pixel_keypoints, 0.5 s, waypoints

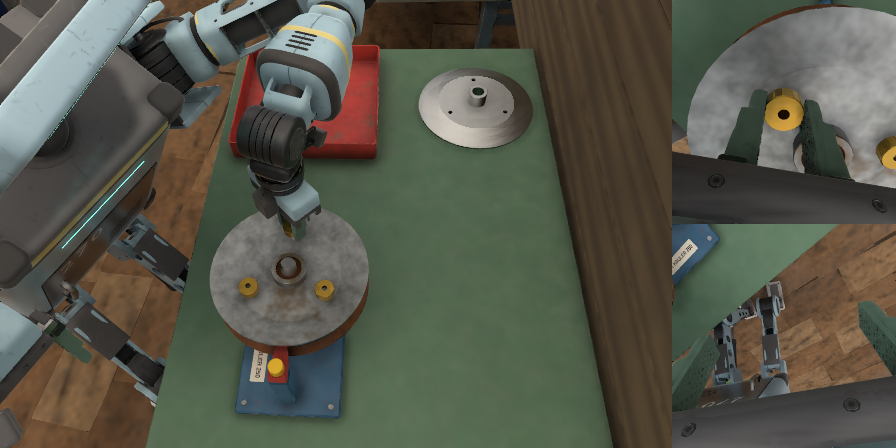R -298 179 534, 6 55 84, -49 74 -45, 110. L -70 2 865, 6 54 84, 65 61 -44, 27. Base. Camera 882, -6 -55 -84

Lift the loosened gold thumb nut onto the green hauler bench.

R132706500 L514347528518430531516415519
